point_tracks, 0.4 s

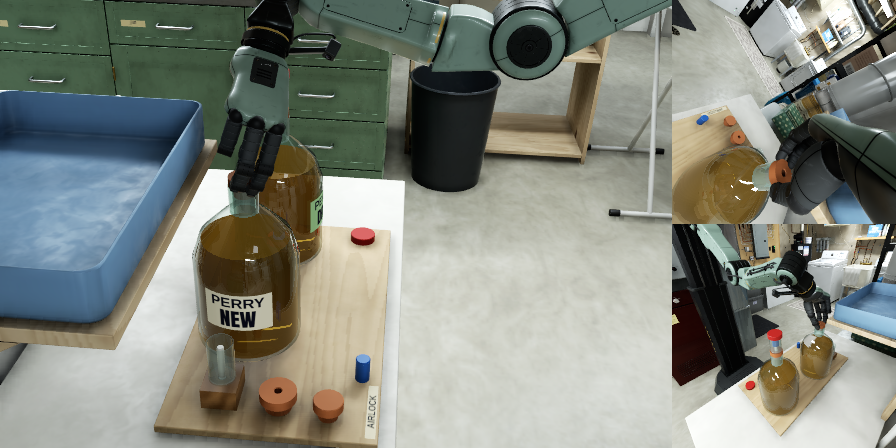R -124 -67 1051, -34 83 43, 11 49 -86, 31, tips 18 31 148, 31 81 149, 8 82 149, -14 52 68. Base. Camera 780, 2 -85 -52
0: (271.0, 94.0, 0.999)
1: (244.2, 165.6, 1.073)
2: (244.4, 182.1, 1.029)
3: (0.018, 0.031, 0.148)
4: (0.031, 0.081, 0.149)
5: (0.008, 0.082, 0.149)
6: (-0.014, 0.052, 0.068)
base: (0.000, 0.000, 0.000)

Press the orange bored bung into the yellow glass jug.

0: (269.6, 102.5, 1.006)
1: (244.7, 175.5, 1.075)
2: (244.8, 187.6, 1.043)
3: (0.021, 0.052, 0.142)
4: (0.029, 0.071, 0.147)
5: (0.008, 0.071, 0.146)
6: (-0.014, 0.051, 0.068)
